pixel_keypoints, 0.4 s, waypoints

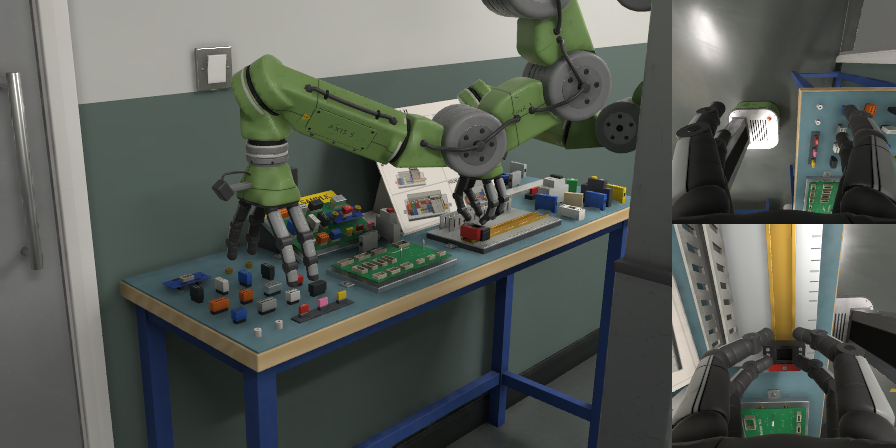R 320 -20 1693, 9 93 36, 68 21 -70, 21, tips 18 -19 145, 18 18 145, -18 18 146, -18 -22 146. L -96 55 1129, 1 96 29, -66 -22 72, 126, tips 18 74 147, 18 -74 147, -18 -74 147, -18 74 147. Base. Camera 545, -1 -96 -29

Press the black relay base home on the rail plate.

R642415503635489503652496501t500497501i500504501m500504501r500500501 B500500500
